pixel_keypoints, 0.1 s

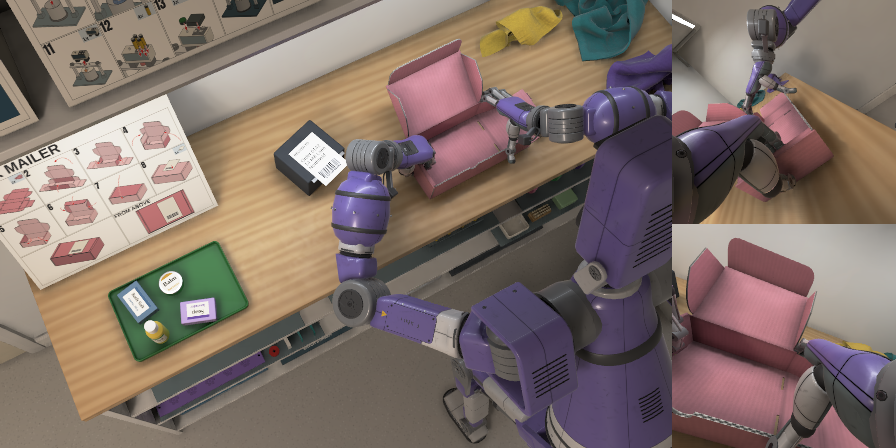R 364 -213 1504, -25 40 88, -36 -88 30, 96, tips 15 -36 106, 21 129 107, 4 131 108, -13 130 105. L 184 -125 1477, 12 25 96, -86 51 -3, 16, tips 15 -32 124, 23 -63 125, 6 -63 125, -10 -40 60. Base. Camera 1367, 1 -36 -93

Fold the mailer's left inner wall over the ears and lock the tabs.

R679315501665391499643329501t500506504i500491506m500500500r500499501 L578391510570429509587415509t500501500i500501500m500500500r500500510 B500500500
